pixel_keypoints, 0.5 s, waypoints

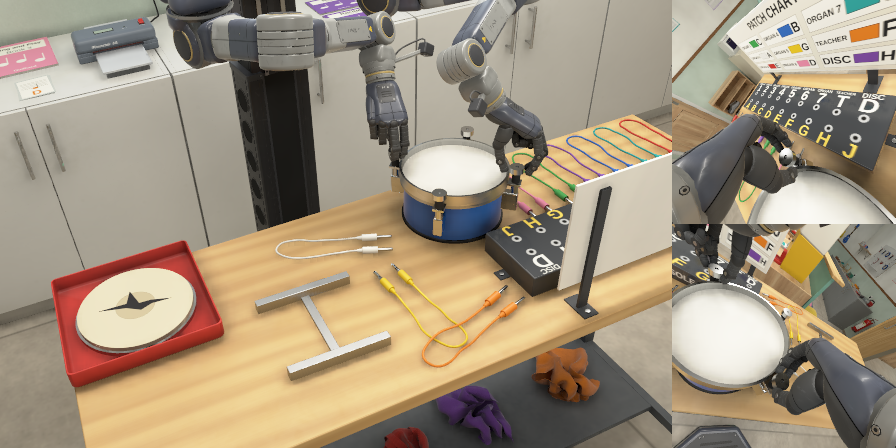R 120 -151 1406, 6 80 60, 16 58 -80, 20, tips 15 30 124, 24 64 125, 6 65 126, -10 43 56, -22 42 51. L 347 -111 1328, 6 80 60, -99 -3 15, 29, tips 15 -25 124, 24 -69 126, 7 -69 125, -10 -40 66, -21 -39 59. Base. Camera 866, -6 -80 -60

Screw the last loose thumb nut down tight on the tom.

R557307499549381498566393500t500495500i500504500m500504500r500500500l501499500 L684329501672409504683416498t501484496i498510498m499509498r500500497l500500497
